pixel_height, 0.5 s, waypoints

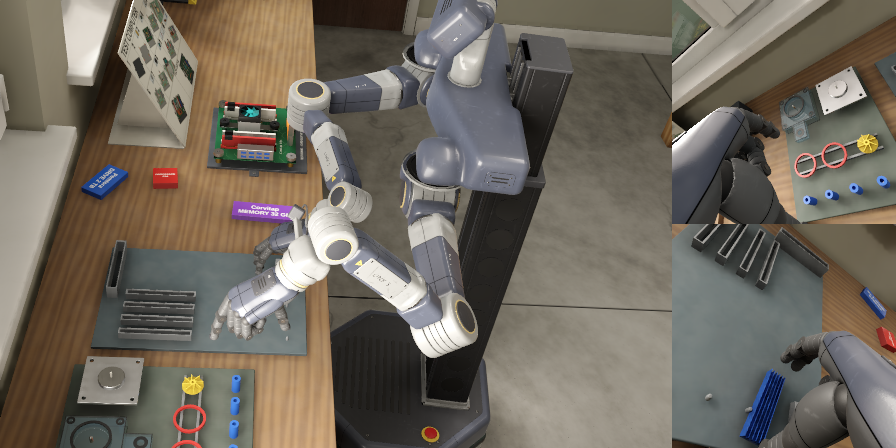R 29 1243 1245, 0 100 0, -99 0 15, 90, tips 15 -6 125, 24 99 125, 7 99 126, -10 41 66, -22 39 60. L -25 1042 903, -1 100 -1, 96 1 28, 72, tips 15 13 123, 15 -106 123, 6 -43 74, -10 -40 66, -21 -39 59. Base. Camera 1293, 7 66 75, 99 -11 0

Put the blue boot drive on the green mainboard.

R281279024500499500499t500500500i500500501m500500500l501499499 L249328252500500500501t500500500i500499500m500500500r500500500l500500499 B500500500
